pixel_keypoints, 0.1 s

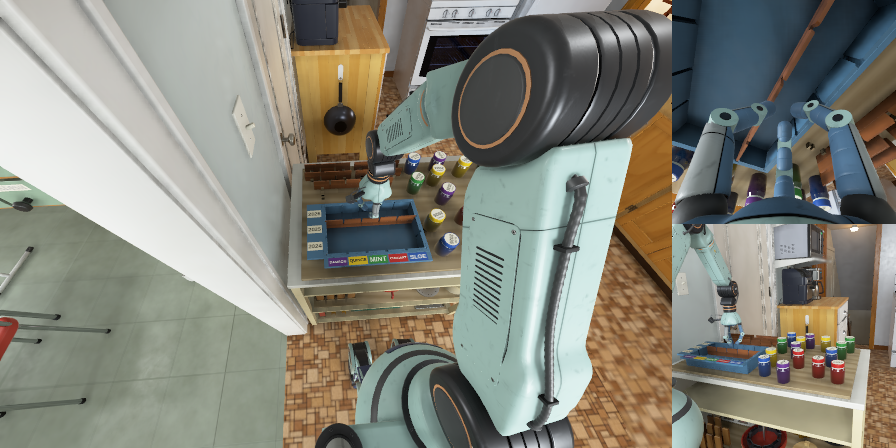R 112 -48 729, 0 53 85, -7 -84 53, 19, tips 0 -19 146, 14 9 146, -14 9 146. Base. Head -4 58. Camera 684, 0 -53 -85

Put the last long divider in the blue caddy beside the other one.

R534417527530465520528449526t500501501i502500500m498501500 B500500500 E500499
